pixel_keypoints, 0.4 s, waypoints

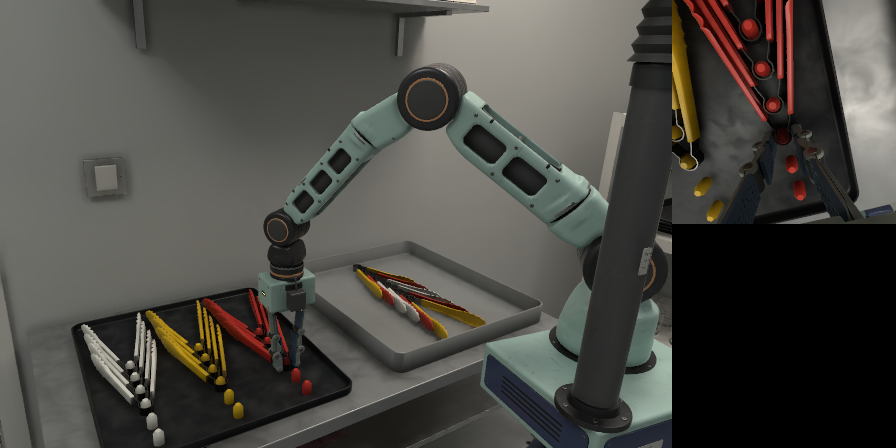R -99 267 1051, -3 95 32, 86 -14 49, 25. Base. Camera 614, 3 -95 -31

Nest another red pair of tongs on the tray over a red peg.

R450617500434703494465689506 B500500500
